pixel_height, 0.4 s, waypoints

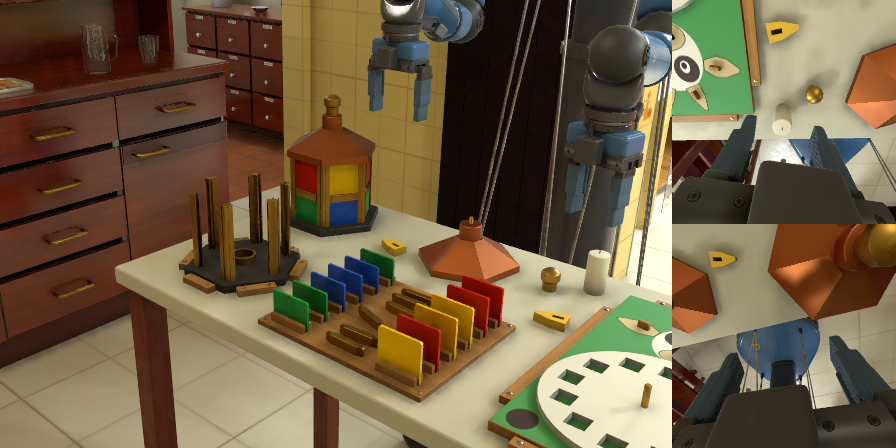R 115 321 1342, 0 100 0, -71 0 70, 94. L 377 389 1017, 0 100 0, -60 0 80, 58. Base. Camera 526, 0 38 93, 100 -1 0

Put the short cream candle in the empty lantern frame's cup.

R397108205 L600239079500513500500
